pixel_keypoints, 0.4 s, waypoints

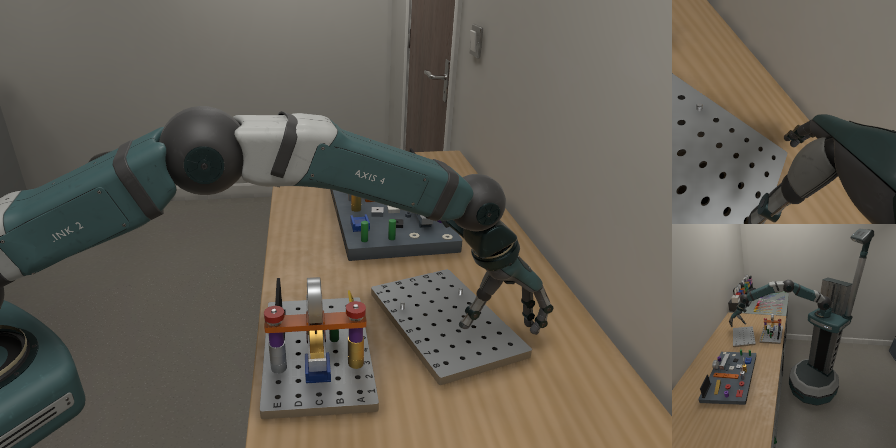R 259 155 836, -17 89 42, 96 6 26, 96, tips 15 -12 123, 21 106 124, 4 106 125. Base. Camera 596, -2 -89 -46

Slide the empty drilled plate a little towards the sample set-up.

R686560518631656517693656517t500500500i500500500m500500500 B500500500
